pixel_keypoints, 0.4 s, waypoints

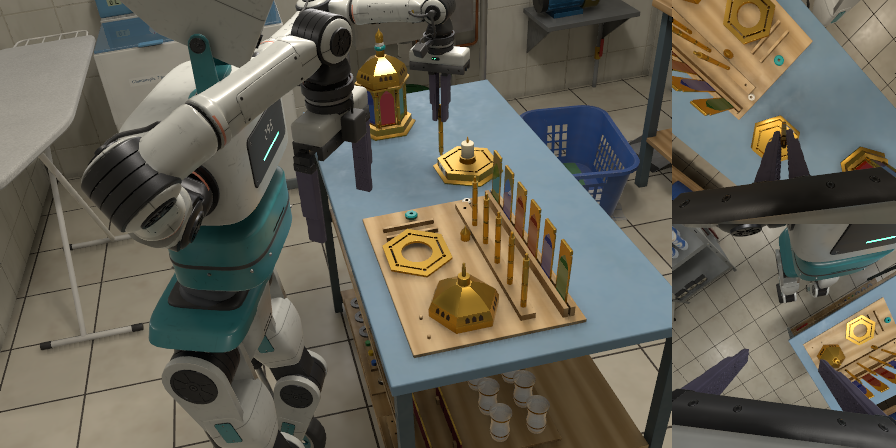R 8 -25 1034, 10 81 58, 49 -55 67, 128. L 248 -259 1681, 10 81 58, -89 -19 42, 10. Base. Camera 982, -10 -81 -58

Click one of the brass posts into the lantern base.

R496366500479515500528435500 L617239539613307536621308540 B500500500
